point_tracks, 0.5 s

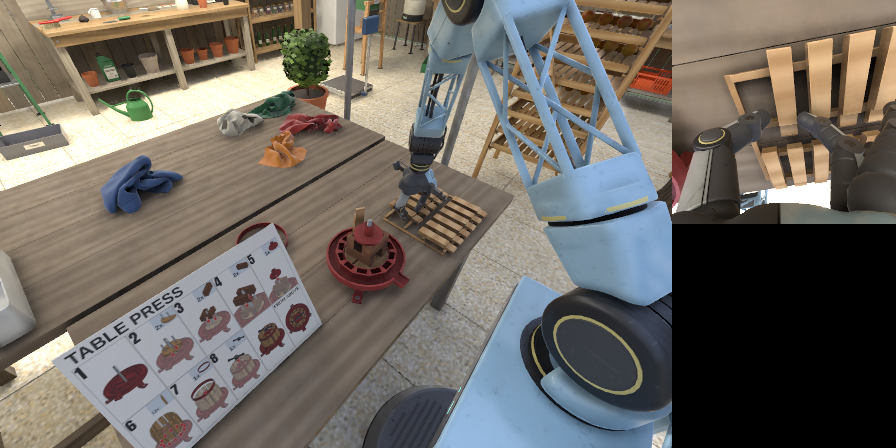R 258 -46 1064, 3 70 71, 83 -42 38, 35, tips 0 -30 176, 30 124 157, 0 28 178, -30 125 157. Camera 744, 2 -72 -70
0: (415.4, 182.0, 0.979)
1: (404.1, 213.0, 1.054)
2: (415.9, 206.5, 1.075)
3: (0.000, -0.030, 0.176)
4: (0.030, 0.124, 0.157)
5: (0.000, 0.028, 0.178)
6: (-0.030, 0.125, 0.157)

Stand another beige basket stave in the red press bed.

0: (413.2, 184.7, 0.978)
1: (401.9, 215.5, 1.053)
2: (413.8, 208.9, 1.074)
